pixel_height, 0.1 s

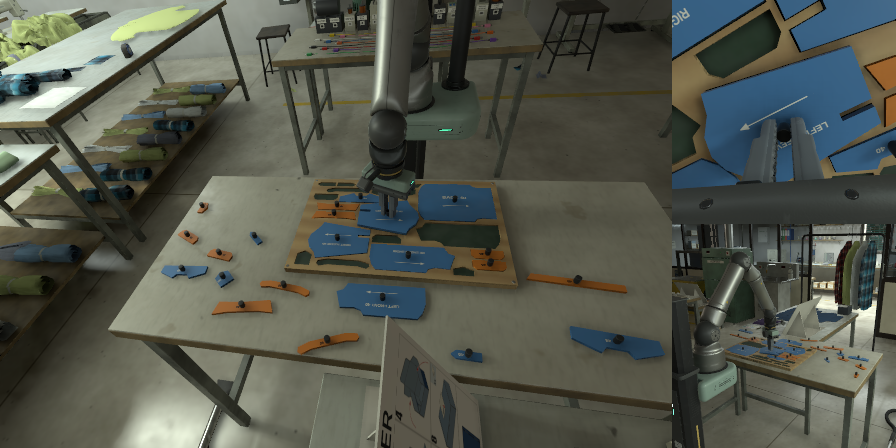R 59 577 604, 0 100 0, -83 0 55, 11. Base. Camera 616, -9 71 70, 99 12 0

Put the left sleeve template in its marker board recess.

R388211034500500500489 B500500500
